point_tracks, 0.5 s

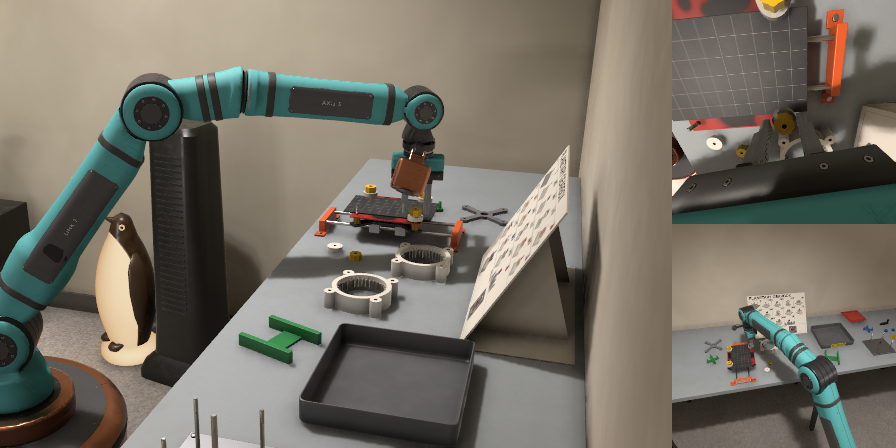R 175 -34 1792, -1 94 35, 99 5 -11, 34. Base. Camera 687, 2 -94 -35
0: (417.3, 154.6, 1.749)
1: (402.3, 206.7, 1.795)
2: (427.1, 208.0, 1.789)
base: (0.000, 0.000, 0.000)

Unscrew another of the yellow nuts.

0: (418.2, 154.8, 1.750)
1: (408.7, 205.1, 1.806)
2: (421.6, 210.1, 1.777)
